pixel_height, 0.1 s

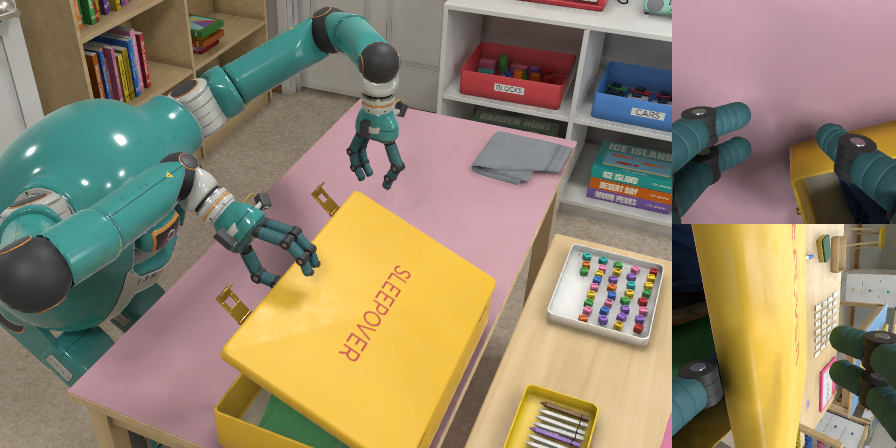R -71 757 938, 75 55 -36, 50 -83 -23, 54, tips 0 -36 145, 12 35 147, -12 35 147. L 66 798 1291, -1 100 0, 72 1 -70, 39, tips 0 28 146, 12 -28 147, -12 -27 146. Base. Camera 978, -1 58 82, 100 1 0

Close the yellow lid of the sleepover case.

R294279211502500504499t500500501i500500500m500500500 L375175179500500500499t500500500i500500500m500499500 B500500500
